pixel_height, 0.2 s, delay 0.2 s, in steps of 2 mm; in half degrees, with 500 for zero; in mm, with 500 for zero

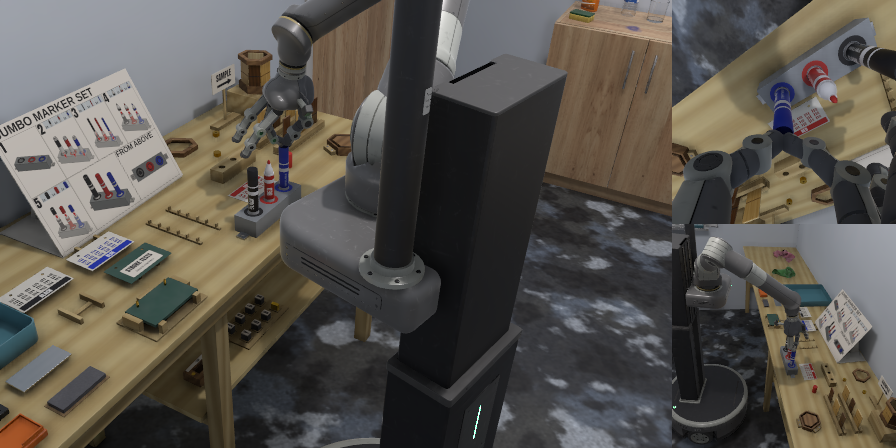R -95 740 1488, -11 98 15, -90 -4 -43, 0, tips 0 -11 175, 30 104 172, 0 6 175, -30 104 172. Camera 1717, 2 55 84, 100 -4 0

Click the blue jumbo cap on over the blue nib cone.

R284126498499491500533t500482501i500520485m500521503r500521485
